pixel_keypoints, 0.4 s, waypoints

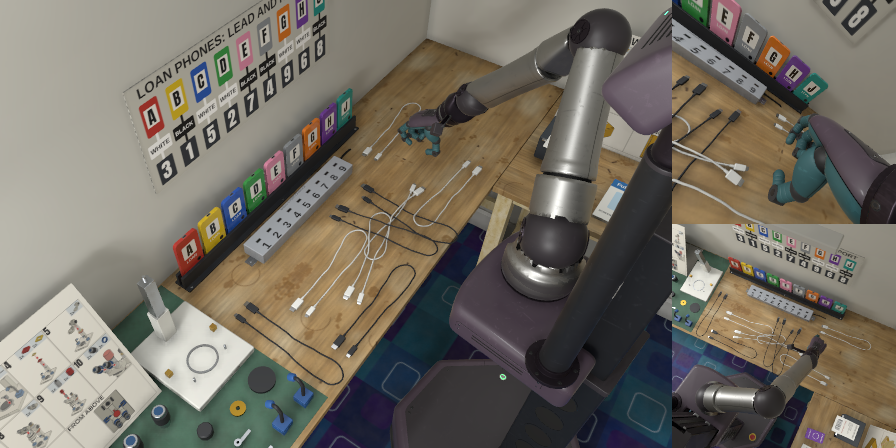R 211 -192 1553, 0 65 76, -78 -47 41, 27, tips 17 17 108, 17 73 108, 6 43 74, -10 40 66, -21 39 59. Base. Camera 1168, 0 -65 -76

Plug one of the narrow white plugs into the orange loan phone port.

R554322554556378553545370550t500506499i500492499m500500499r500501500l500500500 B500500500
